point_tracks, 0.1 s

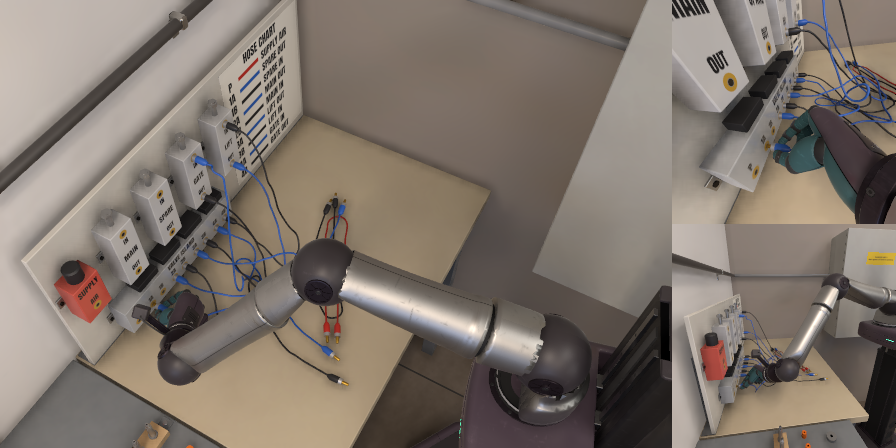R -349 172 1384, -63 11 77, 51 -69 51, 2, tips 16 35 125, 16 59 125, 7 45 63, -10 43 57, -21 42 51. Base. Camera 1280, 0 -59 -80
0: (190.7, 306.8, 1.291)
1: (159.9, 311.8, 1.378)
2: (166.7, 303.7, 1.390)
3: (0.016, 0.035, 0.125)
4: (0.016, 0.059, 0.125)
5: (0.007, 0.045, 0.063)
6: (-0.010, 0.043, 0.057)
7: (-0.021, 0.042, 0.051)
base: (0.000, 0.000, 0.000)

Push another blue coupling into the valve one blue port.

0: (189.4, 307.0, 1.292)
1: (159.3, 310.9, 1.381)
2: (165.7, 303.6, 1.391)
3: (0.019, 0.051, 0.119)
4: (0.018, 0.044, 0.120)
6: (-0.010, 0.042, 0.057)
7: (-0.021, 0.041, 0.052)
